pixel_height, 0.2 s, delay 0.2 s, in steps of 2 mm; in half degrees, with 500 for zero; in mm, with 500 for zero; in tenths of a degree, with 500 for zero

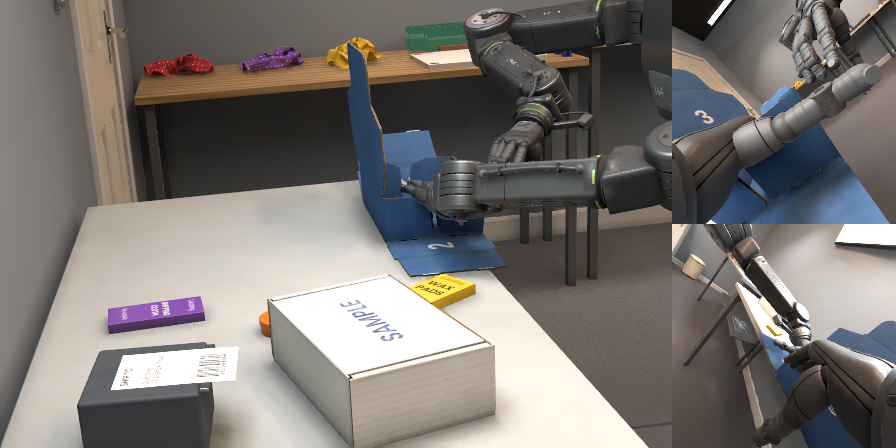R 263 421 1514, -22 92 -33, -49 -40 -77, 81, tips 12 -10 103, 18 88 105, 3 90 105, -10 90 102, -23 85 87. L 132 461 1462, -8 87 48, 18 49 -86, 39, tips 102 -1 26, 18 -52 105, 1 -52 106, -15 -122 82, -32 -104 71. Base. Camera 1270, -2 29 96, 100 7 0

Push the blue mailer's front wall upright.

R503191423505500496500t500500500i500502499m500500500r500500500l499502499 L438232399500500499500t500500500i500499501m504501499r500500500l499500499 B500500500
